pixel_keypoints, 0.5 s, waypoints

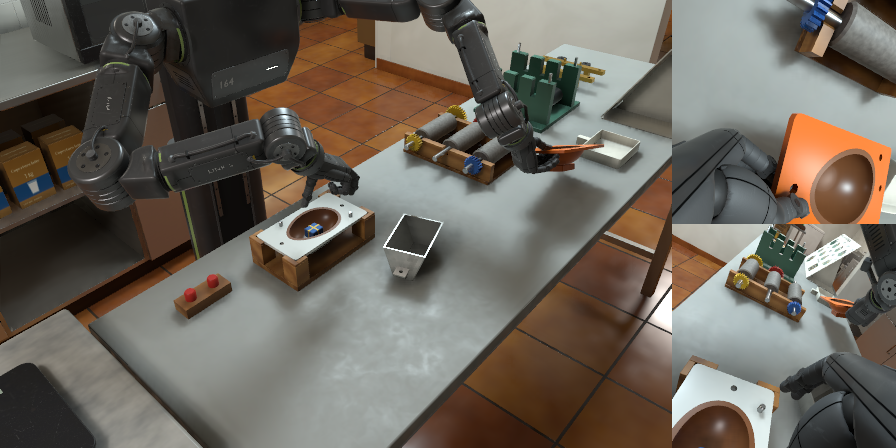R -15 -54 1119, -5 71 71, 88 -31 37, 81, tips 13 -8 104, 20 84 106, 5 86 106, -8 34 55, -18 33 50. L 441 -150 1236, 91 -11 40, 15 -81 -57, 0, tips 19 -35 104, 17 -47 106, 7 -43 104, -10 -38 100, -23 -40 91. Base. Camera 761, -4 -80 -59

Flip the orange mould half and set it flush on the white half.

R523375439487440470542437450t500500500i500503499m500500500r500500499l500500499 L645337449695353453691367448t501457465i498532480m497511494r501503499l500501500 B500500500
